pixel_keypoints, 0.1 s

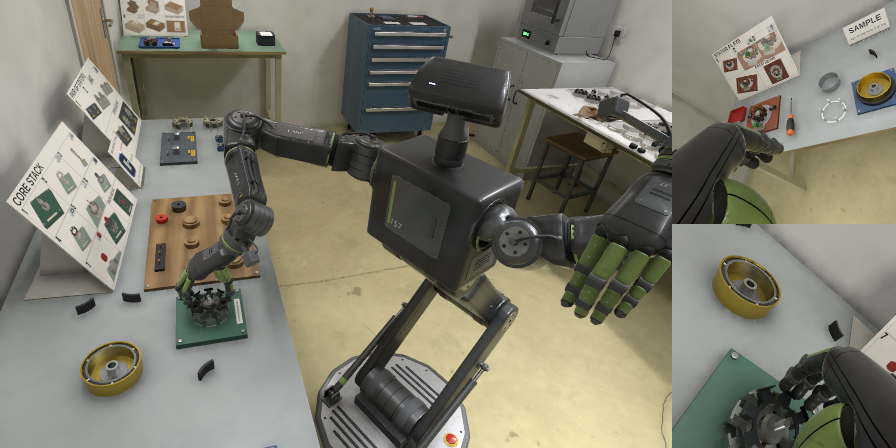R -281 165 1001, -8 83 55, -96 8 -27, 71, tips 15 4 125, 21 89 125, 4 89 125, -13 84 122, -27 86 109. L 312 67 541, -7 82 56, 76 -32 57, 96, tips 15 12 123, 21 -106 124, 4 -106 125, -13 -107 122, -28 -104 102. Base. Camera 774, 7 -82 -56

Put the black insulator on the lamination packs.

R369547499391607498355613502t500512500i500493500m500494499r500500500 L803454500 B500500500
